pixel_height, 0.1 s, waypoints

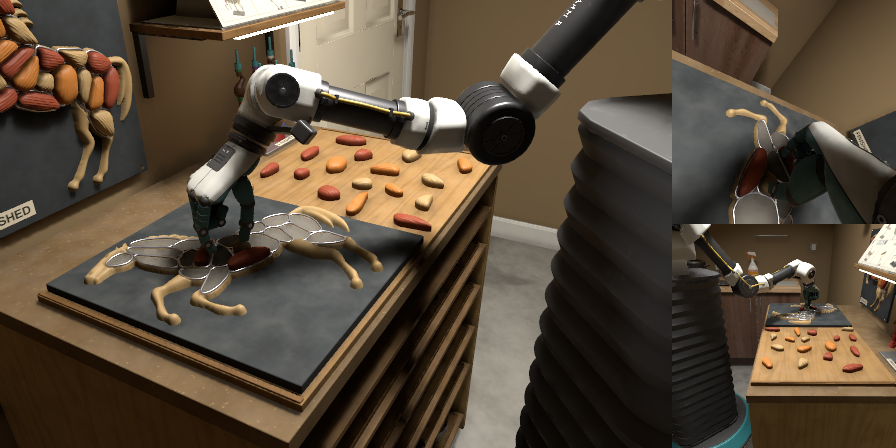R -166 407 710, -1 100 1, -79 0 -62, 23, tips 14 19 125, 15 71 125, 6 43 74, -10 40 66, -21 39 59. Base. Camera 471, -1 47 88, 100 1 0

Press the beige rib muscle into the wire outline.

R225235070498501499494t500505499i500500500m500500500r500500500l500500500 B500500500
